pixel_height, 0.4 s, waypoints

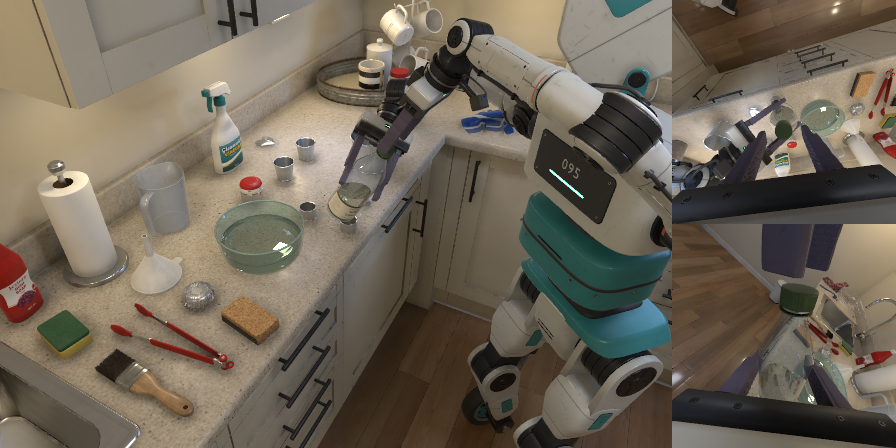R 50 627 945, -39 57 -72, -88 -46 12, 74. L 116 493 920, -41 87 28, -59 -1 -81, 64. Camera 807, 0 61 79, 100 1 0

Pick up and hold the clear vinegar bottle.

R359186180501500500490 L392140309500498499486
